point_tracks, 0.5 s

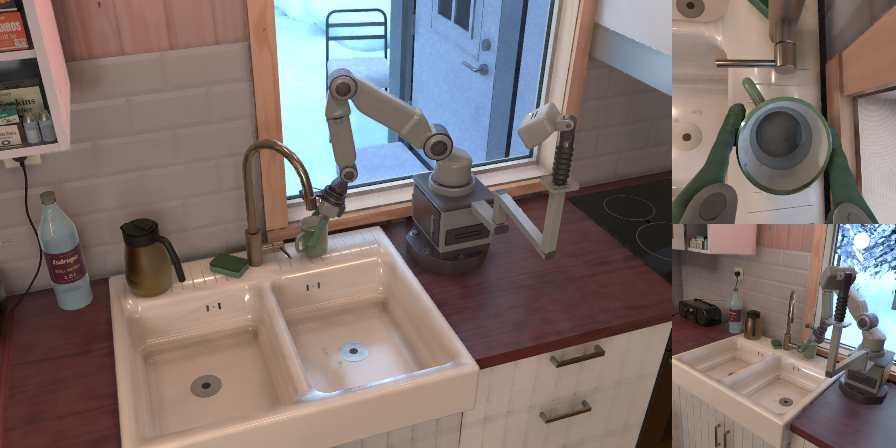R -70 25 1974, -47 76 44, -6 -53 85, 90. Camera 1303, -2 -85 -53
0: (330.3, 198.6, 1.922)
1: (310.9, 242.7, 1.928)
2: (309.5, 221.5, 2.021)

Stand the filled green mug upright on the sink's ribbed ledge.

0: (330.2, 202.2, 1.928)
1: (310.7, 243.9, 1.943)
2: (309.6, 227.0, 2.017)
